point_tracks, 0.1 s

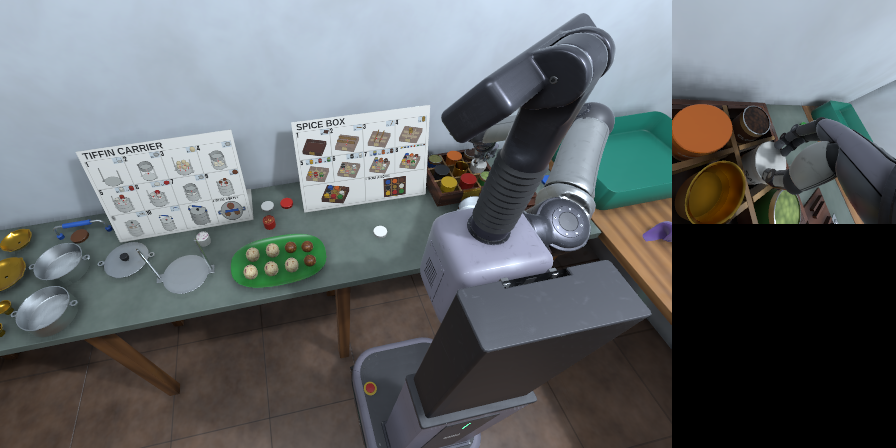R 489 -215 1224, 2 62 79, 75 -53 40, 27, tips 12 20 105, 20 60 106, 5 60 105, -8 34 56. Base. Camera 916, -2 -62 -78
0: (490.0, 130.7, 1.129)
1: (474.8, 162.8, 1.214)
2: (482.9, 156.4, 1.233)
3: (0.012, 0.020, 0.105)
4: (0.020, 0.060, 0.106)
5: (0.005, 0.060, 0.105)
6: (-0.008, 0.034, 0.056)
base: (0.000, 0.000, 0.000)

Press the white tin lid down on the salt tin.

0: (491.0, 128.1, 1.122)
1: (475.3, 161.0, 1.206)
2: (484.3, 153.9, 1.226)
3: (0.013, 0.016, 0.105)
4: (0.020, 0.063, 0.106)
5: (0.005, 0.062, 0.105)
6: (-0.008, 0.034, 0.055)
